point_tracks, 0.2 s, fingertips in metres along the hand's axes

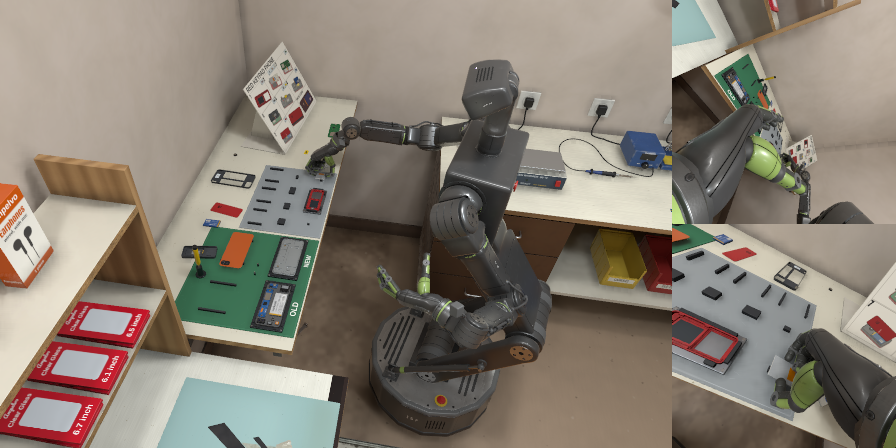R -59 -177 1880, -3 88 48, -98 -11 14, 17, tips 17 23 107, 17 68 108, 6 43 74, -10 40 66, -22 39 59. L 167 98 1228, -19 -86 48, 95 -28 -14, 96, tips 15 12 123, 21 -106 124, 4 -106 125, -13 -107 122, -28 -104 102. Base. Camera 1193, 2 -71 -70
0: (320.1, 146.0, 1.823)
1: (324.3, 176.7, 1.878)
2: (314.6, 175.7, 1.883)
3 thumb: (0.017, 0.023, 0.107)
4 index: (0.017, 0.068, 0.108)
5 middle: (0.006, 0.043, 0.074)
6 ring: (-0.010, 0.040, 0.066)
7 little: (-0.022, 0.039, 0.059)
10: (415.4, 308.7, 1.171)
11: (425.5, 256.5, 1.220)
12: (380.0, 269.2, 1.236)
13 thumb: (0.015, 0.012, 0.123)
14 index: (0.021, -0.106, 0.124)
15 middle: (0.004, -0.106, 0.125)
16 ring: (-0.013, -0.107, 0.122)
17 little: (-0.028, -0.104, 0.102)
base: (0.000, 0.000, 0.000)

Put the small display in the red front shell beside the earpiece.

0: (320.1, 146.0, 1.823)
1: (322.3, 176.5, 1.879)
2: (316.6, 175.9, 1.882)
3 thumb: (0.017, 0.027, 0.105)
4 index: (0.018, 0.063, 0.105)
5 middle: (0.006, 0.043, 0.071)
6 ring: (-0.010, 0.040, 0.063)
7 little: (-0.021, 0.039, 0.056)
